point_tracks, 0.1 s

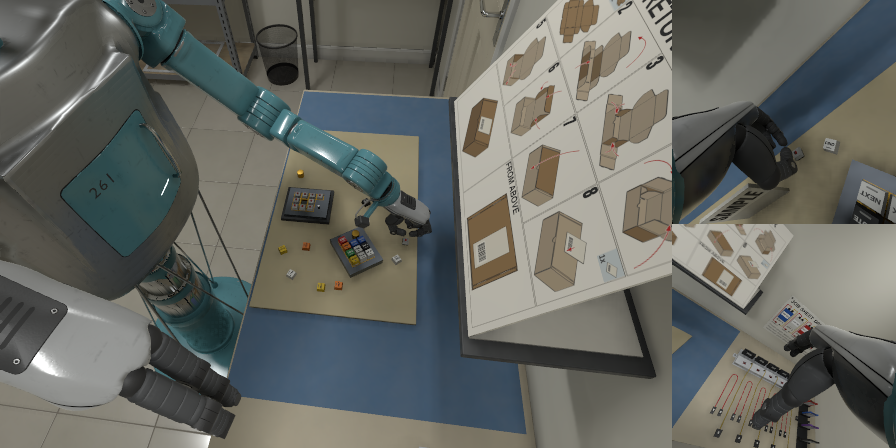R -132 107 281, 3 56 83, 95 25 -20, 96, tips 15 -12 123, 21 106 124, 4 106 125. L 165 26 919, 3 56 83, -100 -5 7, 0, tips 17 -36 106, 19 -56 108, 7 -44 74. Base. Camera 818, -3 -56 -83
0: (37.5, 311.1, 0.182)
1: (80.6, 349.6, 0.293)
2: (220.9, 403.0, 0.270)
3: (0.015, -0.012, 0.123)
4: (0.021, 0.106, 0.124)
5: (0.004, 0.106, 0.125)
10: (413.2, 202.7, 0.820)
11: (402.0, 233.9, 0.920)
12: (410.8, 234.4, 0.918)
13: (0.017, -0.036, 0.106)
14: (0.019, -0.056, 0.108)
15: (0.007, -0.044, 0.074)
base: (0.000, 0.000, 0.000)

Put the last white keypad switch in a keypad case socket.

10: (413.1, 203.3, 0.822)
11: (401.9, 234.4, 0.921)
12: (410.7, 234.8, 0.920)
13: (0.017, -0.038, 0.105)
14: (0.019, -0.054, 0.107)
15: (0.006, -0.044, 0.074)
